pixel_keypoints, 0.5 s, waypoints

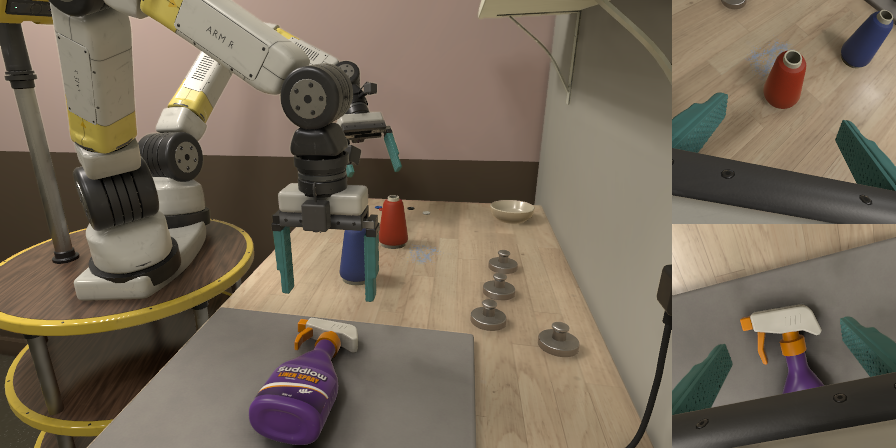R -11 88 669, 4 93 35, 96 5 -26, 110. L 90 -133 1125, 25 90 -36, -94 14 -30, 110. Camera 417, -4 -94 -34

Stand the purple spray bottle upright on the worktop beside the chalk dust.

R483491439432624390529642384 L523353500
